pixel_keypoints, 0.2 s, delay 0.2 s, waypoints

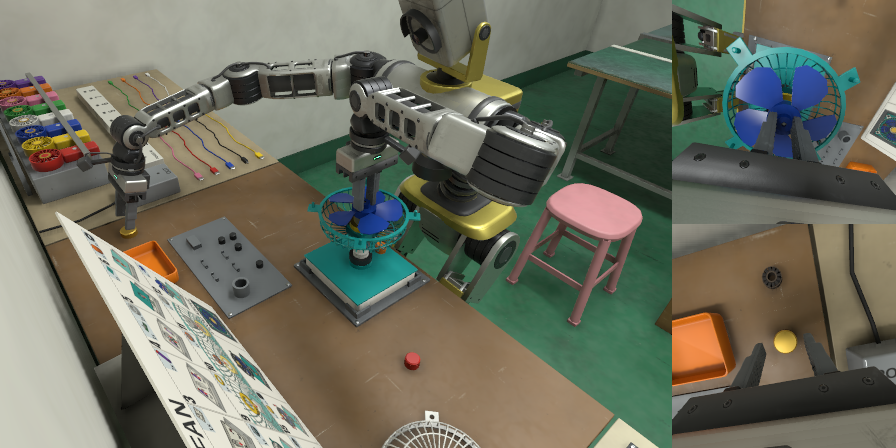R -490 -15 1092, -25 86 45, -62 -49 61, 54. L 55 -45 903, -2 79 62, -78 37 -50, 21. Base. Camera 718, 2 -79 -62

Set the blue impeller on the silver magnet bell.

R292419500295501500285478500 L531388507524473512531467500 B500500500
